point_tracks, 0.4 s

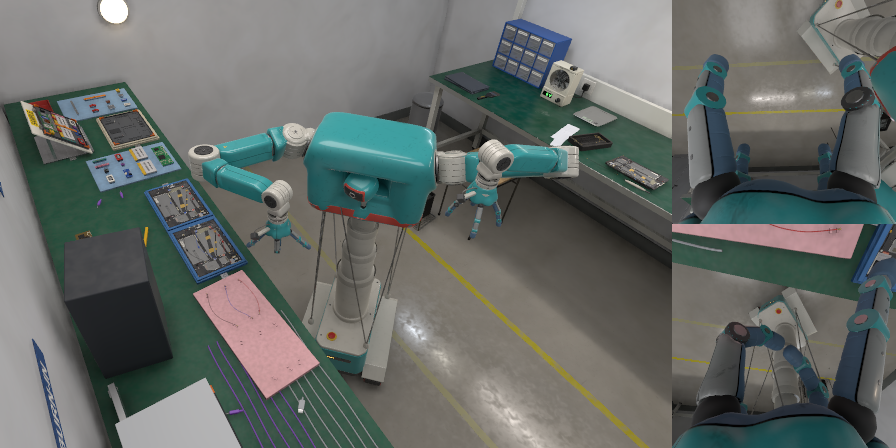R -182 77 1432, -7 74 67, -1 -67 74, 4, tips 0 -9 111, 92 0 112, 0 8 111, -95 0 110. L 400 -17 1320, -7 74 67, -97 -20 12, 126, tips 0 73 123, 73 0 123, 0 -73 123, -73 0 123. Base. Camera 1181, 7 -74 -67
0: (276.8, 218.9, 1.352)
1: (277.1, 249.9, 1.423)
2: (277.7, 244.6, 1.441)
3: (0.000, -0.009, 0.111)
4: (0.092, 0.000, 0.112)
5: (0.000, 0.008, 0.111)
6: (-0.095, 0.000, 0.110)
10: (484.2, 184.3, 1.239)
11: (447.1, 212.1, 1.329)
12: (497.7, 222.1, 1.311)
13: (0.000, 0.073, 0.123)
14: (0.073, 0.000, 0.123)
15: (0.000, -0.073, 0.123)
16: (-0.073, 0.000, 0.123)
base: (0.000, 0.000, 0.000)

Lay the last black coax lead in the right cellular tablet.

0: (276.7, 218.8, 1.352)
1: (277.0, 249.8, 1.423)
2: (277.6, 244.5, 1.441)
4: (0.096, 0.000, 0.108)
5: (0.000, 0.009, 0.111)
6: (-0.097, 0.000, 0.108)
10: (483.9, 184.0, 1.240)
11: (446.9, 211.8, 1.329)
12: (497.5, 221.9, 1.311)
base: (0.079, 0.000, -0.275)
